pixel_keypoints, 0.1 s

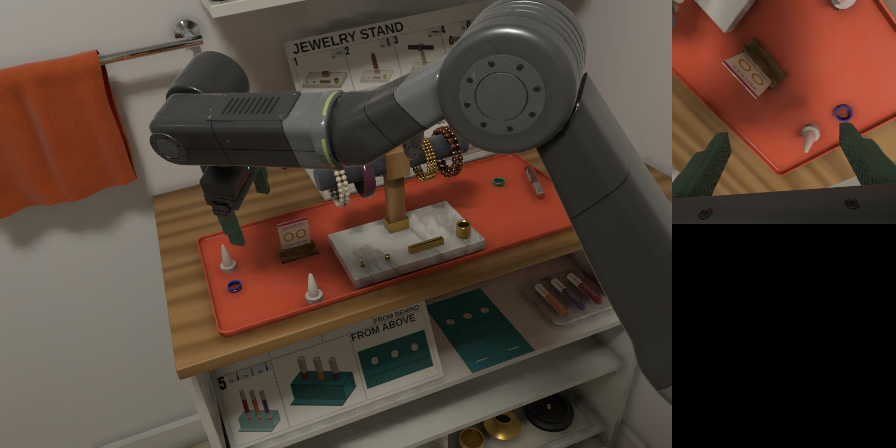R -129 -19 847, 9 61 78, -29 77 -57, 91. Base. Camera 569, -11 -82 -56

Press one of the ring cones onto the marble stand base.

R395397522420453516385526507 B500500500
